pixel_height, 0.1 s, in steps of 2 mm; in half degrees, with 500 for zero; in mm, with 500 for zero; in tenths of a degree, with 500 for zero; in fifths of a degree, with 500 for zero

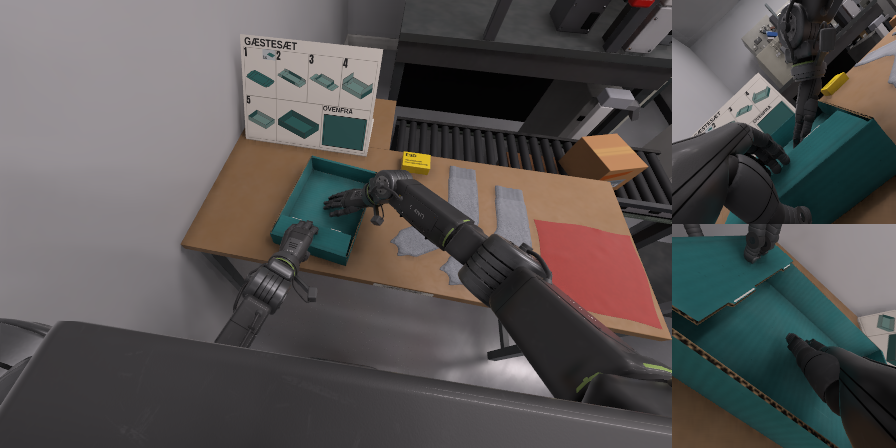R 48 674 427, 6 100 -2, -91 6 42, 25, tips 46 87 62, 22 120 81, 3 129 86, -15 122 81, -33 101 75. L -63 616 317, 15 88 44, -28 47 -84, 45, tips 13 -11 104, 17 -69 105, 3 -67 105, -10 -69 102, -23 -70 91. Base. Head 8 59. Camera 1473, 0 86 52, 100 0 0

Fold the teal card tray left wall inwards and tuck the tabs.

R352217399499500499501t501500500m501500497r500500500l500500500 L310242427499500501501t500501500i500500500m500498501r500500500l500499500 B500500500
